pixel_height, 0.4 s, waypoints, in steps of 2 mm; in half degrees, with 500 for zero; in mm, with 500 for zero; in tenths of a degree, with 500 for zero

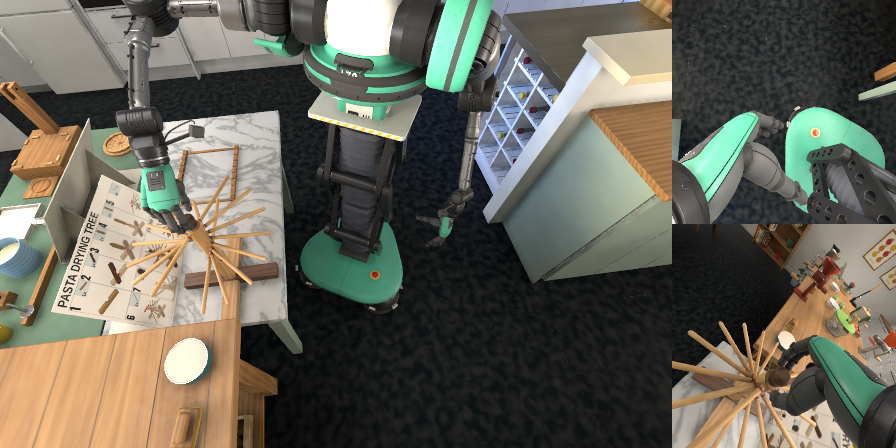R -369 597 400, -1 100 1, 18 1 -98, 39, tips 15 20 124, 23 74 126, 6 74 125, -10 40 66, -21 40 59. L 317 1061 625, -61 72 32, -38 -62 68, 96, tips 15 12 123, 21 -106 124, 4 -106 125, -13 -107 122, -28 -104 102. Base. Camera 1718, -3 85 53, 100 3 0

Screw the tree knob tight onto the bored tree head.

R185216561499420499499t500501500i500500500m500500500r500500500l500499501 L423230329500500500500t500500500i500500500m500500500 B500500500
